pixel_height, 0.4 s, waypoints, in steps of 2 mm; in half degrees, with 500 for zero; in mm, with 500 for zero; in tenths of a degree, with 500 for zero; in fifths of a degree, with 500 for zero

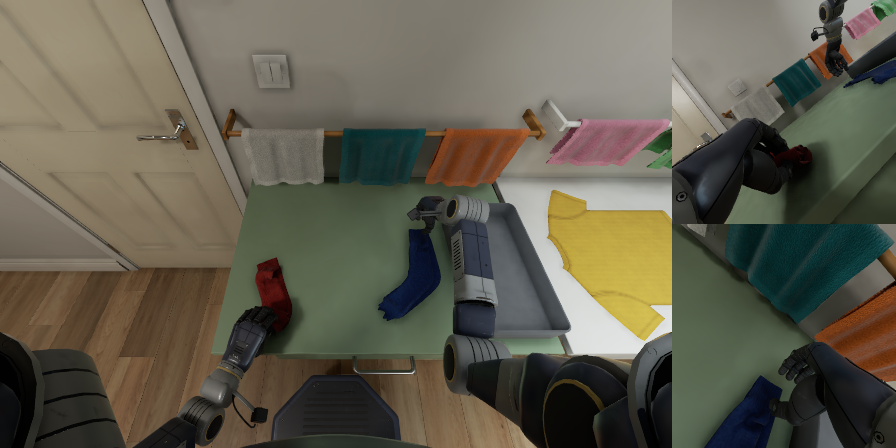R 262 681 475, 0 100 0, -5 0 100, 37, tips 15 21 124, 21 73 125, 4 73 125, -13 73 122, -28 76 109. L -167 730 196, 24 74 63, -27 67 -69, 7, tips 17 -42 120, 21 -62 123, 4 -66 124, -13 -66 121, -28 -68 109. Base. Head 0 55. Camera 1558, 0 82 57, 100 0 0

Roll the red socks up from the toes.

R422223439500500500501t500500500i500499500m500500500r500500500l500499500 L270322413502500499493t500493498i500509499m500507499r500507500l500506500 B500500500
